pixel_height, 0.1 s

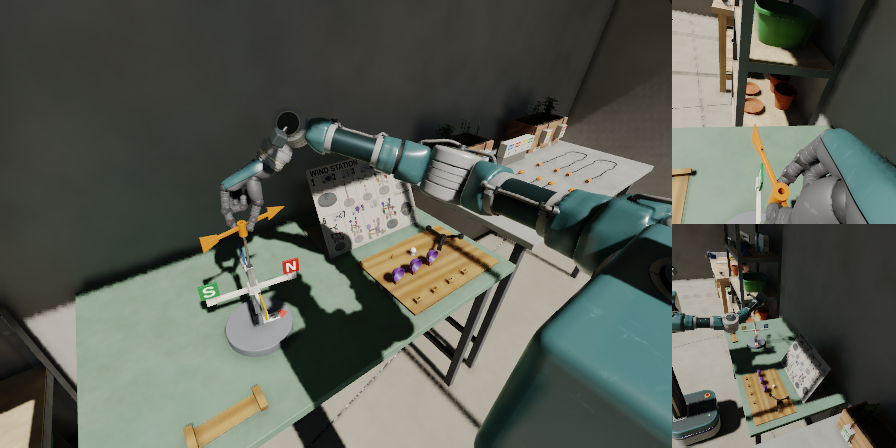R -186 367 534, 1 92 -38, -100 -2 -7, 5, tips 15 34 124, 16 62 126, 7 45 64, -10 42 57, -21 41 52. Base. Camera 683, 1 56 83, 100 -2 0

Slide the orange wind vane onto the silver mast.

R242227309500500500495t500507498i501492498m500500500r500501499l500500500 B500500500
